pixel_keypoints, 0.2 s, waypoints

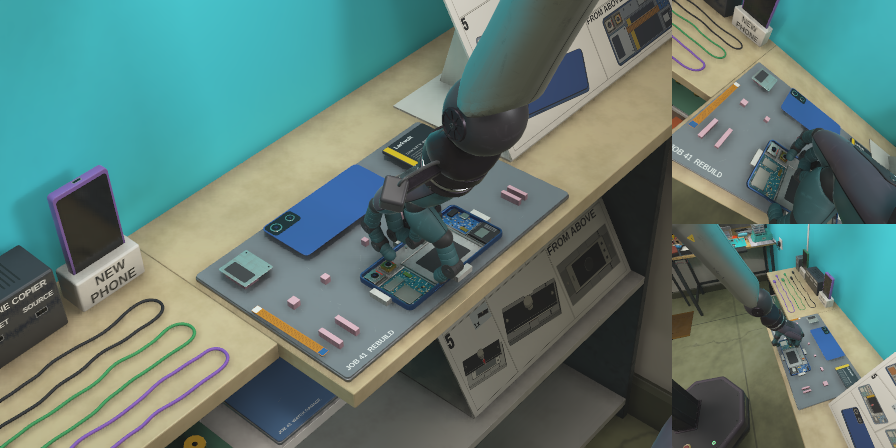R 83 46 1184, 18 82 54, -68 -29 67, 37, tips 13 11 115, 15 83 116, 7 43 74, -10 40 66, -22 39 59. Camera 834, -6 -76 -64

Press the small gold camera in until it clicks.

R560426502598582501556555504t500499500i500501500m500500500r500500500l500500500
